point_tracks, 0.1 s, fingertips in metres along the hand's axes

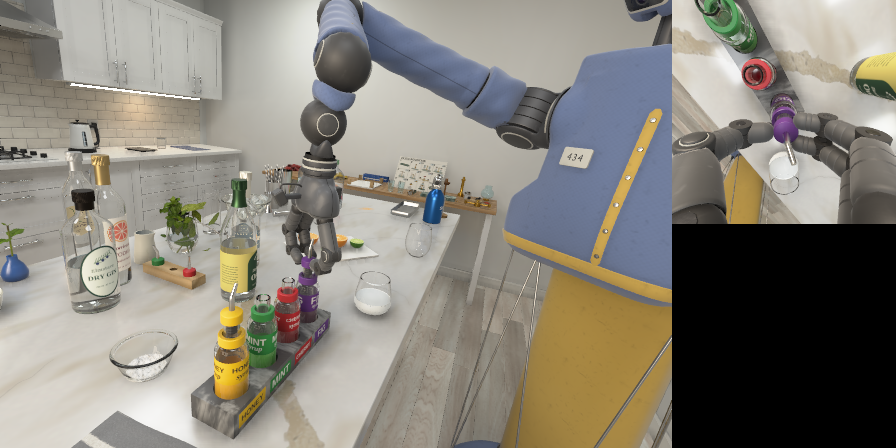R -51 79 649, -12 93 34, -53 -35 77, 20, tips 0 -23 157, 15 20 160, -15 20 160. Base. Camera 423, 9 -95 -29
0: (314.4, 204.6, 0.608)
1: (313.6, 268.9, 0.633)
2: (303.6, 259.7, 0.664)
3 thumb: (0.000, -0.023, 0.157)
4 index: (0.015, 0.020, 0.160)
5 middle: (-0.015, 0.020, 0.160)
base: (0.000, 0.000, 0.000)

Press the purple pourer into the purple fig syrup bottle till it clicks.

0: (315.2, 188.1, 0.599)
1: (315.2, 254.8, 0.621)
2: (303.3, 244.6, 0.658)
3 thumb: (0.000, -0.027, 0.157)
4 index: (0.015, 0.025, 0.159)
5 middle: (-0.015, 0.025, 0.160)
